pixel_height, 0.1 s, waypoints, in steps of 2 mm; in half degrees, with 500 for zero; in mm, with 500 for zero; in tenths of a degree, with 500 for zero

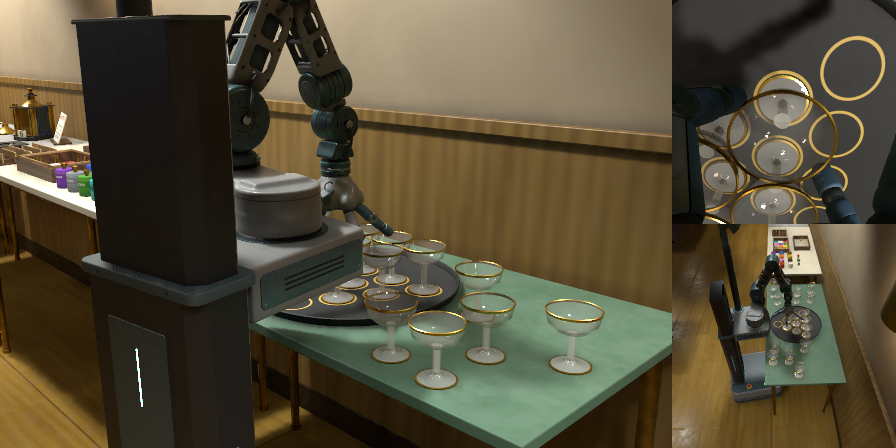R -5 423 1369, 0 100 0, -55 0 84, 84, tips 0 -54 158, 130 0 132, 0 49 158, -130 0 132. Base. Camera 1227, 0 26 97, 100 2 0

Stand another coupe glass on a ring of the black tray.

R336251402499500500521t500486500i500500500m500507501r500500500 B500500500
